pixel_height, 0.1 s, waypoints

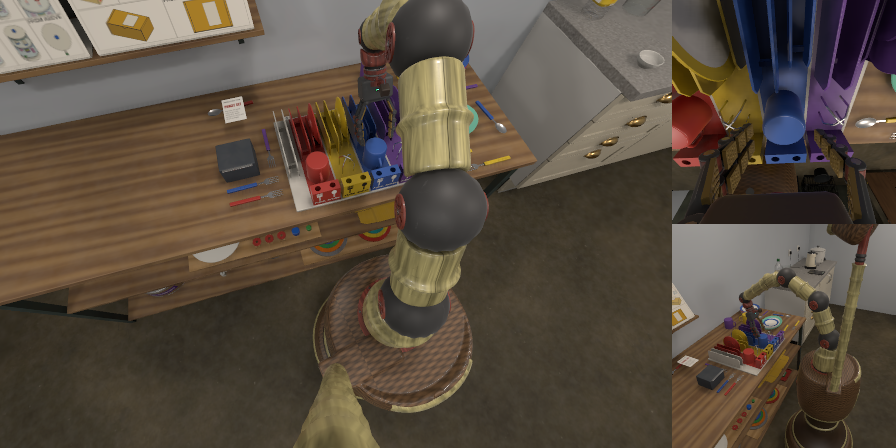R 130 712 624, 11 91 -39, 96 0 28, 91. Base. Camera 837, 0 92 40, 100 0 0

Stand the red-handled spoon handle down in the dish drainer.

R375135126501500500500
